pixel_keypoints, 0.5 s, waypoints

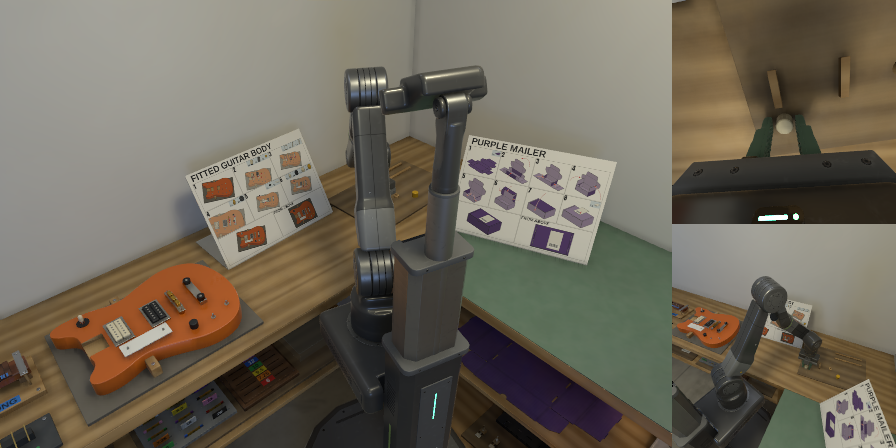R 138 -29 1706, 4 81 59, 79 -39 48, 29. Base. Camera 1869, -4 -81 -59

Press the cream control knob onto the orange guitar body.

R541439500538487504543483496
